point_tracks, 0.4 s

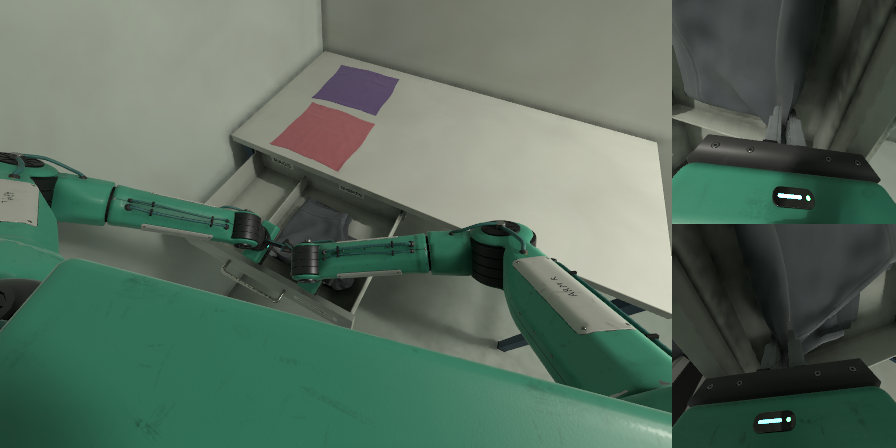R -35 152 799, 13 33 94, 50 -84 22, 11. L -187 83 848, 13 33 93, -49 84 -23, 8. Base. Head 14 57. Camera 1481, 0 -54 -84
0: (314.7, 268.5, 0.686)
1: (320.2, 280.5, 0.795)
2: (325.8, 270.9, 0.802)
10: (258.4, 239.1, 0.736)
11: (271.4, 253.9, 0.844)
12: (276.3, 246.1, 0.851)
base: (0.000, 0.000, 0.000)
head: (0.247, 0.998)

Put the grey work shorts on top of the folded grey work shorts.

0: (314.5, 268.5, 0.688)
1: (318.9, 282.6, 0.795)
2: (326.6, 269.1, 0.805)
10: (258.6, 238.9, 0.735)
11: (269.4, 256.8, 0.842)
12: (278.0, 243.4, 0.853)
